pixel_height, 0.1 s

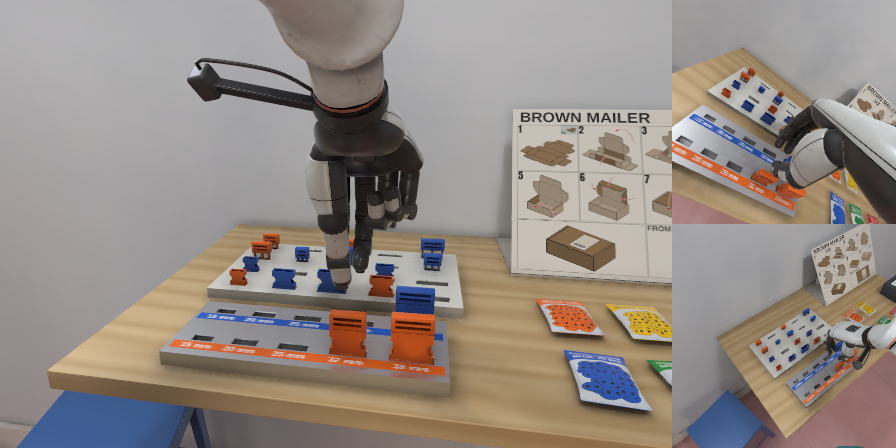R 10 200 496, 1 100 3, 22 -3 98, 23, tips 22 44 176, 33 89 178, 8 89 177, -14 56 89, -30 56 82. Base. Camera 318, 0 30 96, 100 1 0

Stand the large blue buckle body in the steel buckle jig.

R340250115501499500499t500500500i500500500m501500500r500500503l500500502 B500500500
